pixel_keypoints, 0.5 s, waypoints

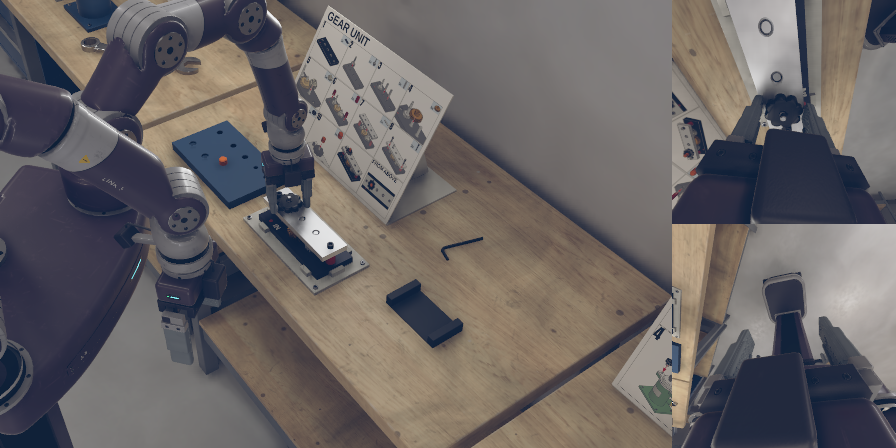R -188 137 1199, 0 73 68, -25 66 -71, 94. L -93 -43 1777, 0 73 68, -97 17 -19, 58. Base. Camera 1256, 0 -73 -68

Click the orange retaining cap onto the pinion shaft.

R352557500 L445367491427447489467431494 B500500500
